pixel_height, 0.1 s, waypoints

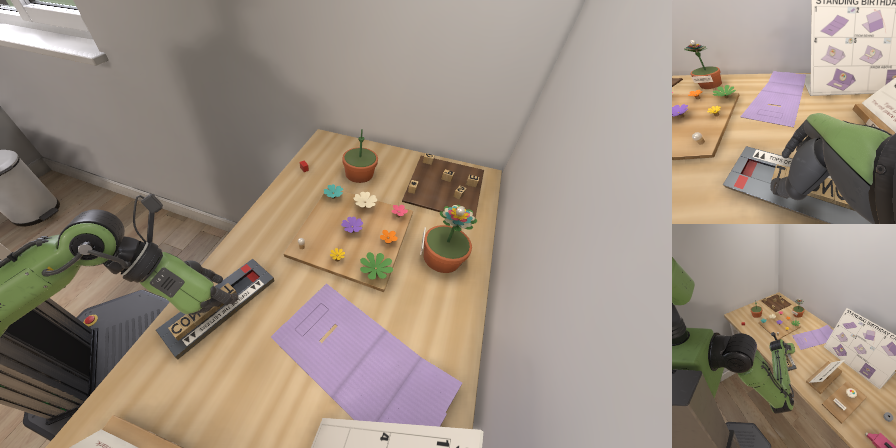R -213 519 313, 26 86 44, 72 13 -69, 20, tips 14 23 124, 15 73 125, 7 44 64, -10 42 57. Base. Camera 565, 0 74 67, 100 1 0

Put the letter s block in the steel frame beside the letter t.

R217274087500500500499t500500500i500497500m500499510r500498508 B500500501
